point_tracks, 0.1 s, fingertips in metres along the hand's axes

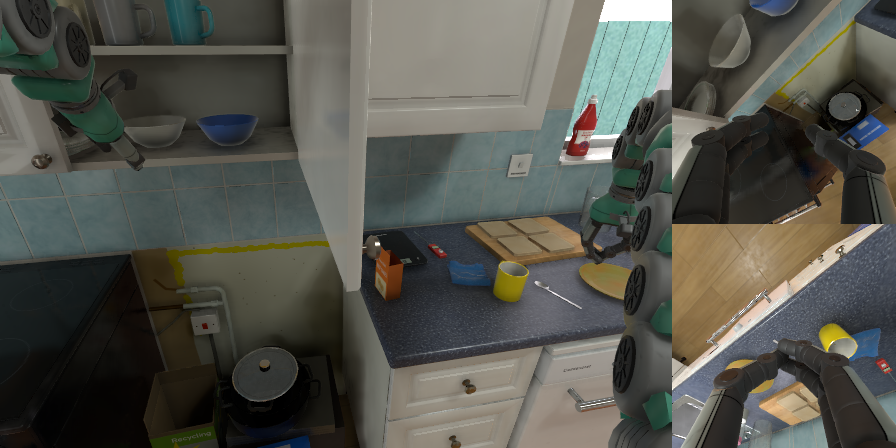R 559 66 750, 8 81 59, -91 -18 37, 0, tips 0 -4 144, 12 1 145, -12 1 145. L -363 -124 595, -18 29 94, 76 65 -5, 41, tips 0 33 146, 12 -25 147, -12 -25 147. Camera 1521, 0 -89 -46
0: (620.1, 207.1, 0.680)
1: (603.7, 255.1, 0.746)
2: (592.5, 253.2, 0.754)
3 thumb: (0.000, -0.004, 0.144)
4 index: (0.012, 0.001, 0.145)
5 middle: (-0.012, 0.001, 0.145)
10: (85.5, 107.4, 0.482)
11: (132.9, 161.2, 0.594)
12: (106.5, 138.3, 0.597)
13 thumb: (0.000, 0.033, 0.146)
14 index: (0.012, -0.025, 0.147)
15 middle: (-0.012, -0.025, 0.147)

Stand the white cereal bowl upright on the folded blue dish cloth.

0: (632.0, 209.0, 0.668)
1: (615.1, 259.1, 0.731)
2: (603.5, 256.9, 0.739)
3 thumb: (0.000, -0.005, 0.144)
4 index: (0.012, 0.002, 0.145)
10: (92.3, 99.3, 0.510)
11: (133.8, 143.9, 0.627)
12: (112.5, 120.7, 0.626)
13 thumb: (0.000, 0.028, 0.145)
14 index: (0.012, -0.020, 0.145)
15 middle: (-0.012, -0.020, 0.145)
